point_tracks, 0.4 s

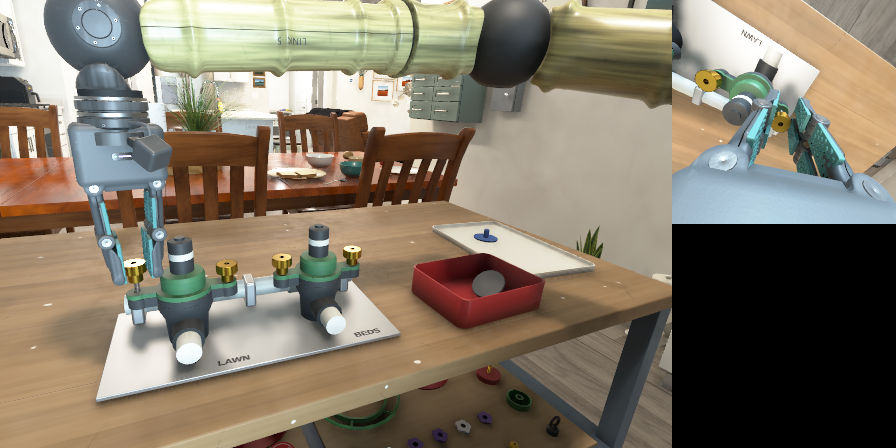R -227 39 424, -3 95 30, -82 15 -55, 23. Camera 1105, 4 -95 -31
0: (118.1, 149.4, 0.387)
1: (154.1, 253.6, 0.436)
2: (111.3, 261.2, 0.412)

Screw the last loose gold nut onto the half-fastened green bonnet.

0: (119.5, 159.2, 0.391)
1: (153.2, 261.8, 0.438)
2: (114.7, 269.0, 0.416)
